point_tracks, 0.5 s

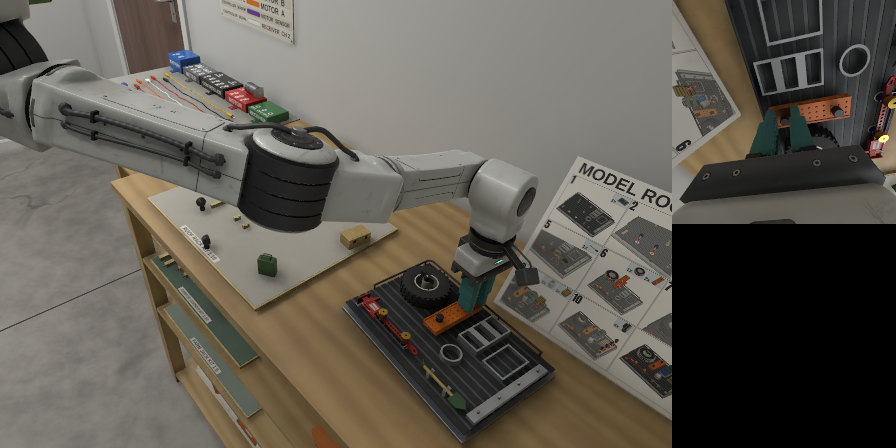R 237 131 817, -3 80 60, -84 31 -45, 20. Base. Camera 649, 3 -80 -60
0: (487.3, 245.6, 0.744)
1: (479.6, 294.4, 0.826)
2: (463.3, 303.2, 0.808)
base: (0.000, 0.000, 0.000)

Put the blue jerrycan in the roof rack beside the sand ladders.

0: (467.7, 205.7, 0.745)
1: (470.5, 257.7, 0.829)
2: (436.5, 267.2, 0.806)
